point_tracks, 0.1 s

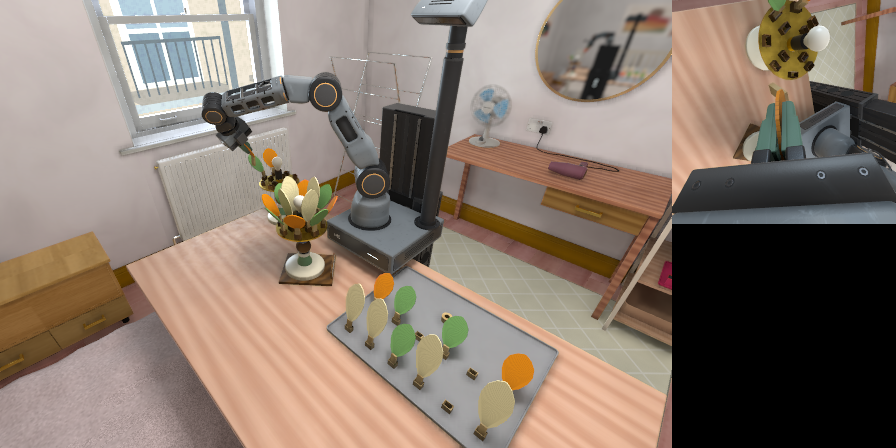R -315 -266 1153, 27 43 86, 65 -74 17, 2. Base. Camera 1573, -1 -84 -54
0: (225.9, 123.3, 1.050)
1: (242.8, 149.2, 1.151)
2: (247.1, 144.7, 1.155)
base: (0.000, 0.000, 0.000)

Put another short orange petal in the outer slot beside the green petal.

0: (227.1, 127.6, 1.110)
1: (245.4, 153.3, 1.204)
2: (250.0, 149.0, 1.206)
